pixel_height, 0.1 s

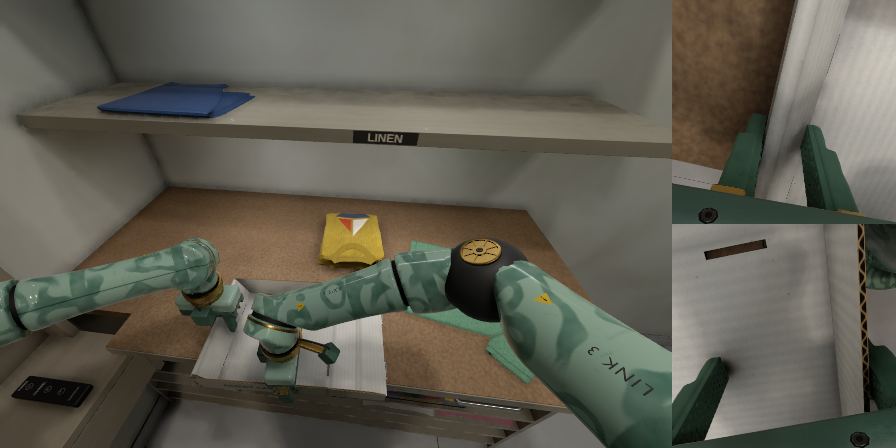R -91 569 214, 0 100 3, -2 3 -100, 87. L -251 551 301, 1 100 0, 100 -1 -6, 27. Base. Head 6 40. Camera 583, 0 64 76, 100 0 0

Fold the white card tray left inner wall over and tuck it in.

R291371007497500500499 L224325025500500501499 B500500500
